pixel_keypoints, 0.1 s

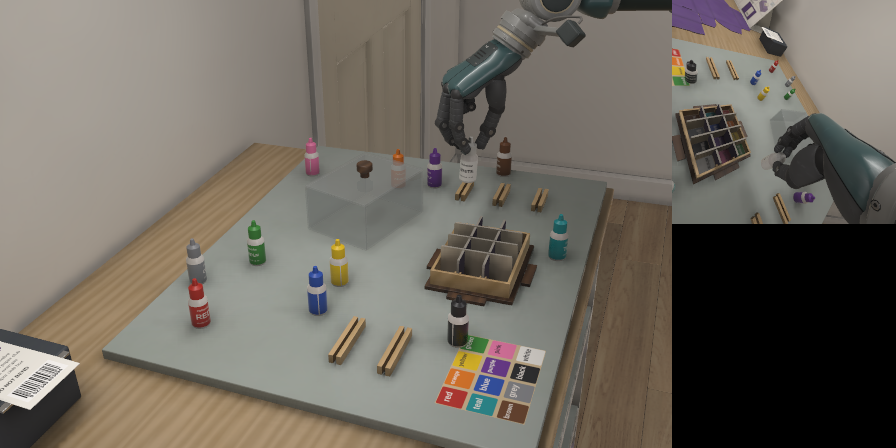R 189 -116 1102, 2 87 49, -97 13 -20, 11, tips 15 32 124, 24 57 125, 6 59 125, -10 42 58, -22 42 53. Base. Camera 596, -5 -87 -48

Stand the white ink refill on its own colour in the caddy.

R666276466666402467653405467t501506498i499496499m500498499r500500500l500500500 B500500500
